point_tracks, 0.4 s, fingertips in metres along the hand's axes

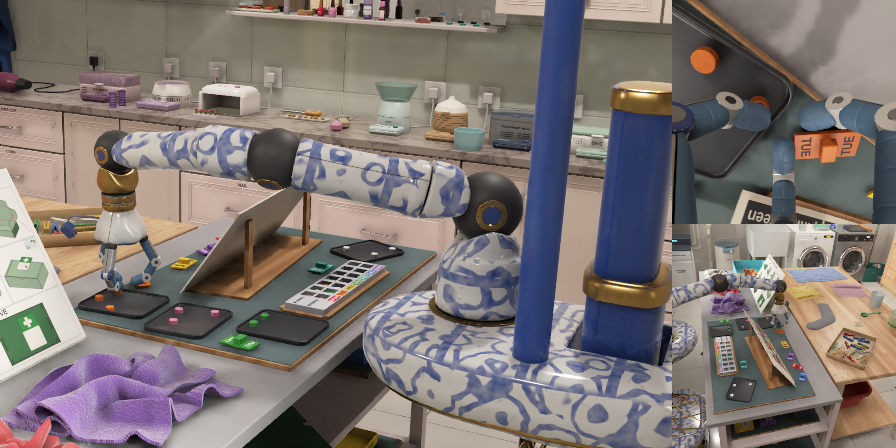R -385 112 1755, -1 95 31, 25 -30 92, 23, tips 0 -19 132, 17 10 132, -17 10 132. Base. Camera 608, 4 -96 -26
0: (119.3, 222.1, 1.717)
1: (117.7, 289.3, 1.735)
2: (128.3, 280.8, 1.774)
3 thumb: (0.000, -0.019, 0.132)
4 index: (0.017, 0.010, 0.132)
5 middle: (-0.017, 0.010, 0.132)
base: (0.000, 0.000, 0.000)

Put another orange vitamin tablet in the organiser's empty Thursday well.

0: (119.5, 223.6, 1.713)
1: (117.7, 291.0, 1.730)
2: (128.6, 282.2, 1.770)
3 thumb: (0.000, -0.020, 0.132)
